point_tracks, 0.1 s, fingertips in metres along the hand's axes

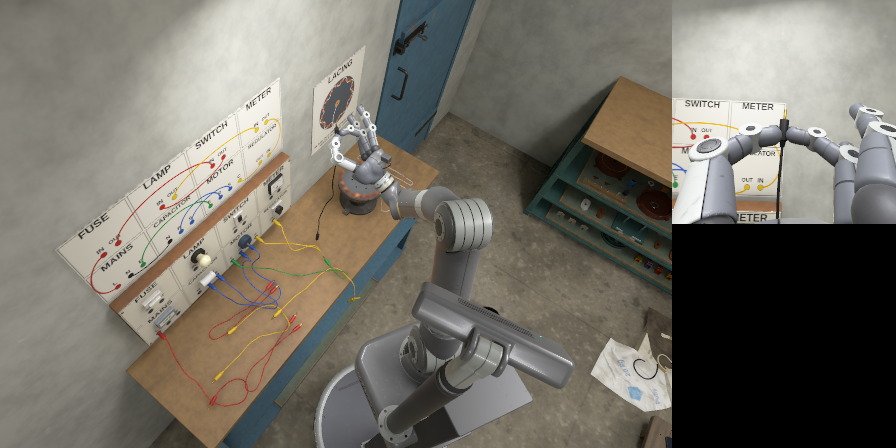R 7 -256 1254, -68 -72 -13, 59 -65 47, 5, tips 0 -15 159, 30 94 176, 0 13 161, -30 94 176. Base. Camera 2381, 7 -53 -85
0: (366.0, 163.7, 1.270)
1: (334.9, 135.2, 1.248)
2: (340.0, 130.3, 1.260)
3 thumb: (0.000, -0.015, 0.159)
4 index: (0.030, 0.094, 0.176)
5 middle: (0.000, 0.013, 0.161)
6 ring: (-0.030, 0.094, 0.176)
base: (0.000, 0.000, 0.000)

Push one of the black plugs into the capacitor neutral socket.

0: (366.0, 163.7, 1.270)
1: (335.4, 134.7, 1.249)
2: (339.6, 130.7, 1.258)
3 thumb: (0.000, -0.007, 0.154)
5 middle: (0.000, 0.000, 0.153)
